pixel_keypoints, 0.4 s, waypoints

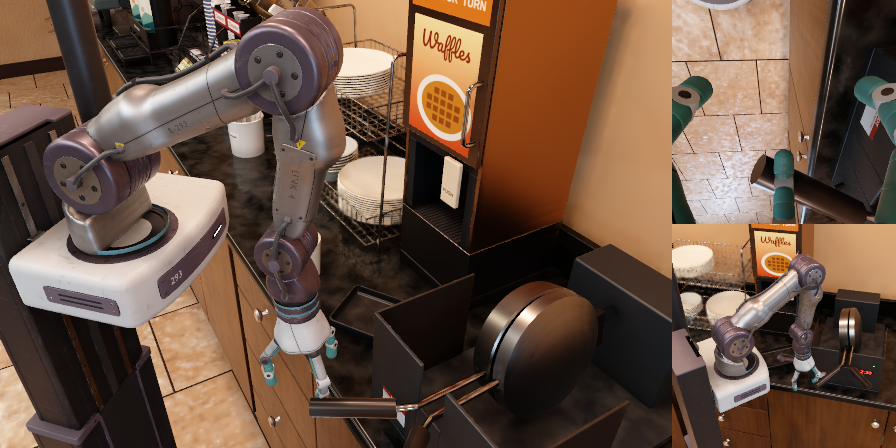R -37 221 783, 10 85 52, 99 -7 -8, 81, tips 0 -56 123, 48 28 123, -26 15 123. Camera 747, -2 -84 -55

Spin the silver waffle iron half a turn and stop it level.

R473684509440776508524772507t500501501i500500500m470518497
